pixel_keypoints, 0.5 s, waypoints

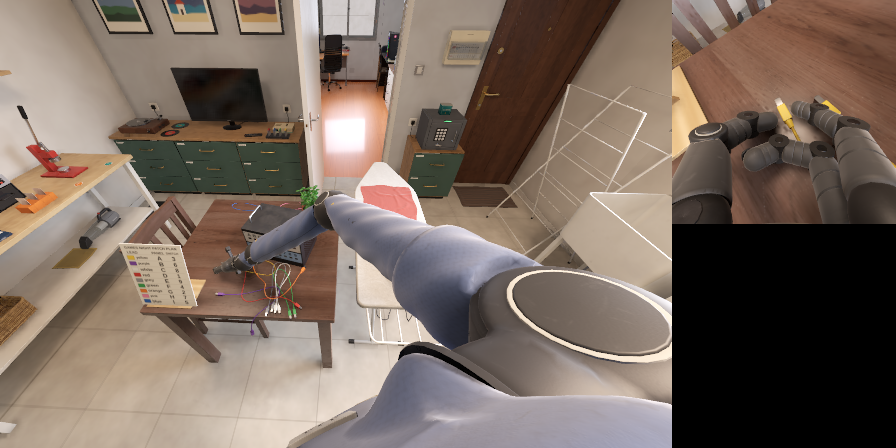R -552 209 1189, -63 19 75, 69 -31 65, 0, tips 0 -19 167, 15 18 176, -15 -25 119. Base. Camera 1732, 0 -72 -69

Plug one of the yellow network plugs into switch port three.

R398558500388561500392559500t500498501i500501503m500500500 B500500500
